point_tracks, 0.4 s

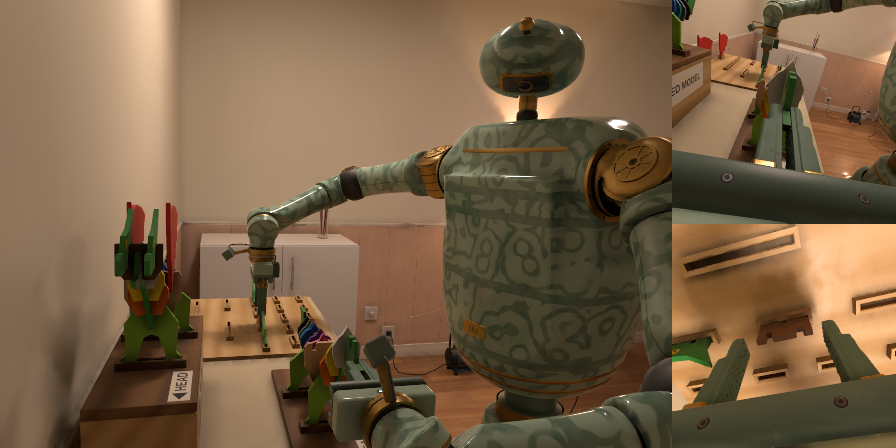R -194 210 1265, -5 99 12, -24 -13 96, 70. L 28 192 645, -23 -13 96, 97 1 24, 6. Base. Camera 428, 4 -99 -12
0: (260.6, 259.0, 1.251)
1: (260.9, 310.3, 1.222)
2: (257.8, 300.2, 1.309)
10: (387.3, 417.4, 0.529)
11: (365.7, 369.7, 0.648)
12: (346.9, 370.9, 0.642)
base: (0.000, 0.000, 0.000)

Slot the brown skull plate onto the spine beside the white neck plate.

0: (260.2, 265.8, 1.254)
1: (260.9, 317.1, 1.225)
2: (257.7, 306.6, 1.312)
10: (387.4, 417.9, 0.529)
11: (363.7, 369.7, 0.647)
12: (349.0, 370.6, 0.642)
